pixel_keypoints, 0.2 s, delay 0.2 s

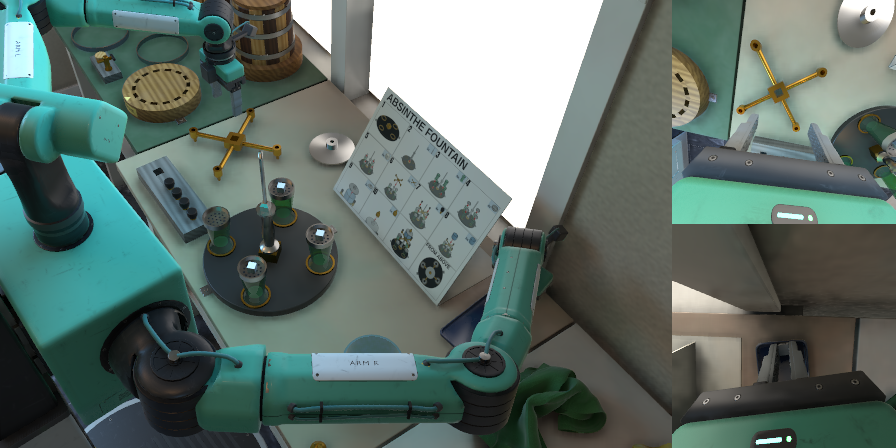R 382 133 1405, 23 43 87, 70 55 -46, 15. L -249 -281 1559, -1 65 76, 62 60 -50, 74. Base. Camera 1174, 1 -65 -76

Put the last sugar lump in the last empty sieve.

R693559479685586480697599482 L385250500 B500500500
